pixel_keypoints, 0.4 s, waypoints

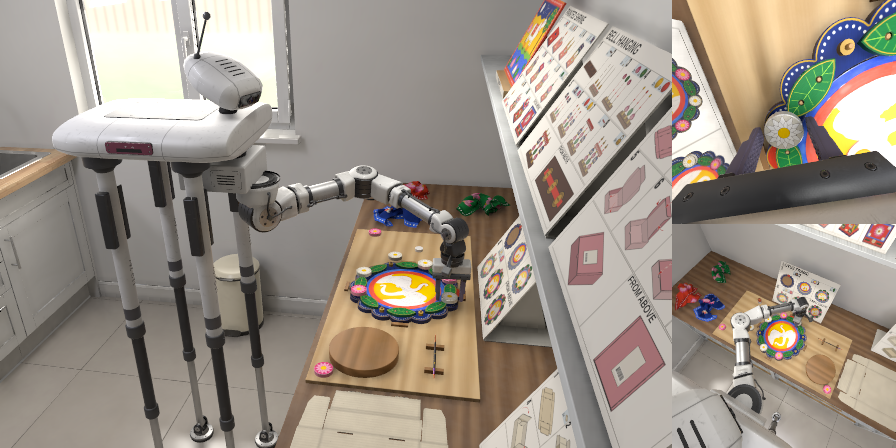R 348 222 1753, 2 91 42, -99 -4 13, 59. Base. Camera 1005, -2 -90 -43

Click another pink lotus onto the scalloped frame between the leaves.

R608534513620585514591584512 B500500500
